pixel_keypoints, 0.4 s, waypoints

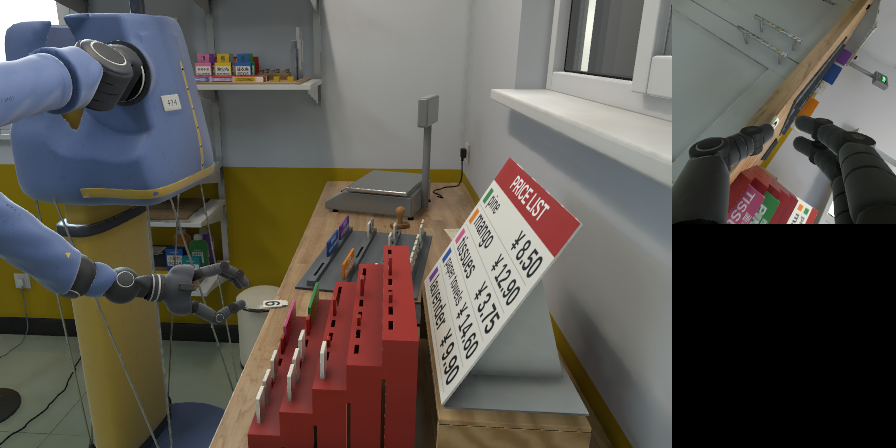R -229 164 1310, 84 13 53, -1 -97 26, 26, tips 0 -25 176, 15 24 178, -15 24 178. Base. Camera 586, -1 -95 -30

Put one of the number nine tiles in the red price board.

R351615525404629512404596497t500500500i500500500m500500500 B500500500
